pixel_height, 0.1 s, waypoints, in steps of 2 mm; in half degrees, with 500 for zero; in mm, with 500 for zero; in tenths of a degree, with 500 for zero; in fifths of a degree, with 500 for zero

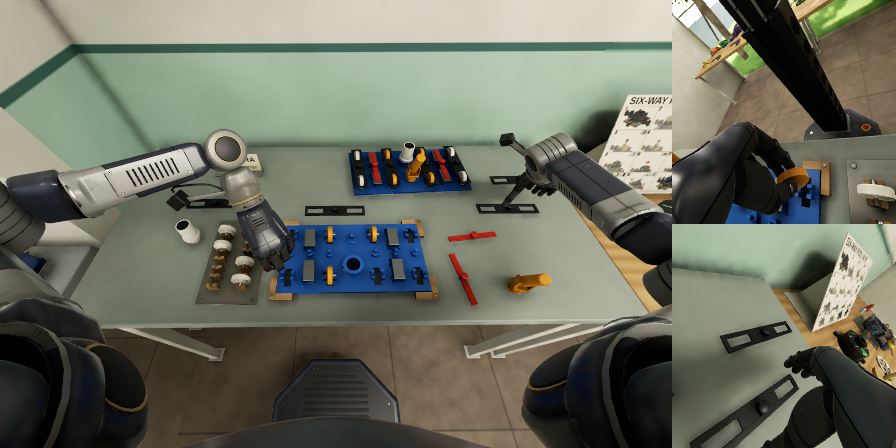R 528 546 480, 0 100 0, 86 0 51, 96, tips 15 -12 123, 22 105 124, 4 107 125, -12 107 121, -28 104 102. L -145 489 244, 0 100 -1, -54 1 84, 9, tips 15 -35 124, 22 -58 126, 4 -59 125, -13 -52 121, -28 -53 109. Base. Head 0 55. Camera 1449, 0 82 57, 100 0 0

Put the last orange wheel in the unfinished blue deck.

R518195451t500500500m500500500r500500500l500500500 L311260480500460499491t502481492i499514495m500506497r500499500l500499499 B500500500 E500500
